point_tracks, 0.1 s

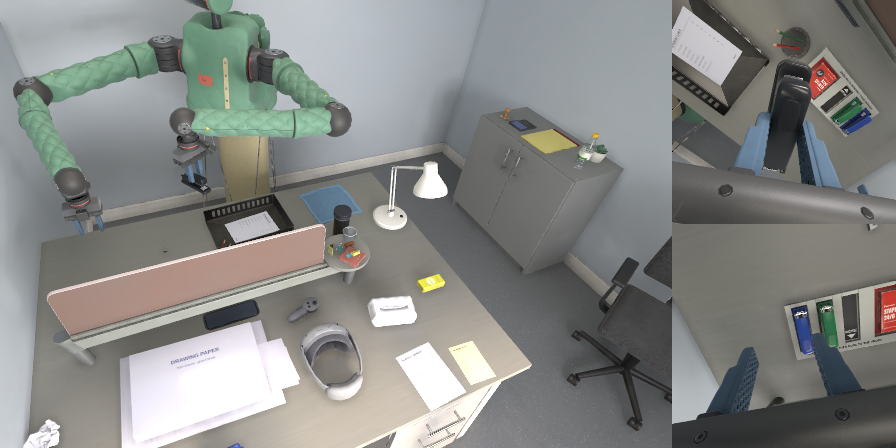R -860 20 1464, -7 74 67, 91 -22 35, 52. L -485 -165 1434, -7 73 68, -55 54 -64, 27. Base. Camera 1345, 7 -73 -68
0: (79.2, 202.2, 1.383)
1: (79.3, 230.9, 1.451)
2: (102.0, 226.2, 1.476)
10: (188.5, 145.3, 1.352)
11: (189.3, 178.3, 1.419)
12: (199.6, 171.9, 1.449)
base: (0.000, 0.000, 0.000)

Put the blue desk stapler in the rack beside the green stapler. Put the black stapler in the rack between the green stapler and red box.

0: (72.6, 189.5, 1.368)
1: (73.2, 218.9, 1.437)
2: (96.2, 214.3, 1.462)
10: (181.4, 160.9, 1.369)
11: (182.9, 192.2, 1.438)
12: (192.0, 187.2, 1.462)
